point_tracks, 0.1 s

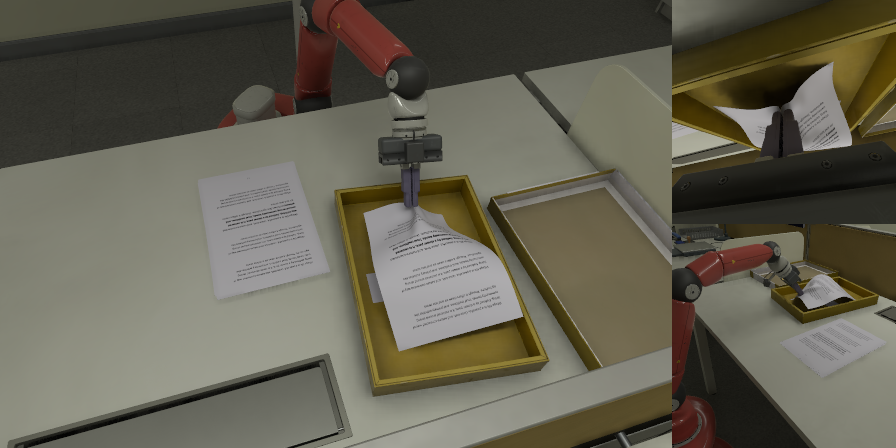R 143 -46 916, 6 96 26, 99 -8 7, 2. Camera 762, 0 -62 -79
0: (408.4, 135.6, 0.885)
1: (404.3, 199.6, 0.915)
2: (415.5, 198.7, 0.917)

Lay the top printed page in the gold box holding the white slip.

0: (406.5, 147.5, 0.898)
1: (402.9, 209.1, 0.936)
2: (412.9, 208.1, 0.938)
